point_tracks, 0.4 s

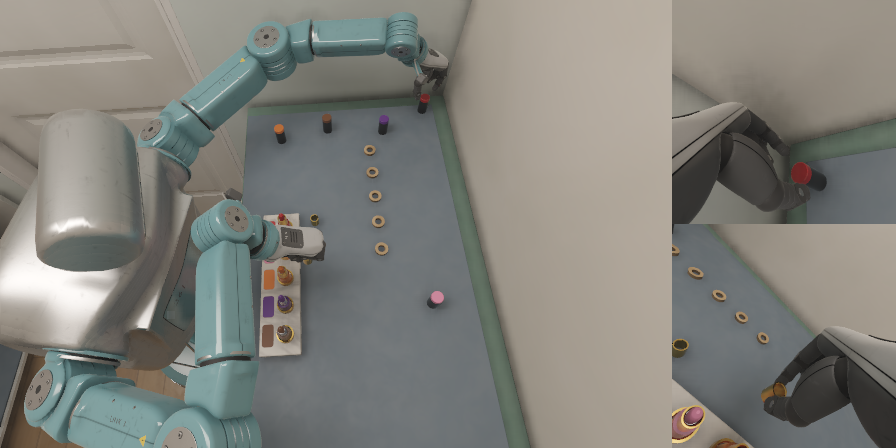R -57 65 720, 4 43 90, 99 -11 1, 5, tips 15 32 124, 16 60 125, 6 44 66. L 238 -349 959, 3 44 90, -84 50 -22, 26, tips 15 -19 125, 15 -75 125, 7 -44 74. Base. Camera 799, -3 -44 -90
0: (298.4, 230.7, 0.612)
1: (299.9, 256.5, 0.720)
2: (312.6, 255.1, 0.720)
3: (0.015, 0.032, 0.124)
4: (0.016, 0.060, 0.125)
5: (0.006, 0.044, 0.066)
10: (436.2, 50.2, 0.851)
11: (419.1, 93.4, 0.954)
12: (432.8, 86.1, 0.964)
13: (0.015, -0.019, 0.125)
14: (0.015, -0.075, 0.125)
15: (0.007, -0.044, 0.074)
base: (0.000, 0.000, 0.000)

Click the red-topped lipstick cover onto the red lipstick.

0: (274.0, 282.2, 0.557)
1: (280.2, 301.2, 0.665)
2: (291.1, 301.7, 0.664)
3: (0.017, 0.048, 0.119)
4: (0.018, 0.046, 0.120)
5: (0.006, 0.044, 0.063)
10: (436.2, 50.2, 0.851)
11: (419.1, 93.4, 0.954)
12: (432.8, 86.0, 0.964)
13: (0.016, -0.019, 0.124)
15: (0.007, -0.044, 0.073)
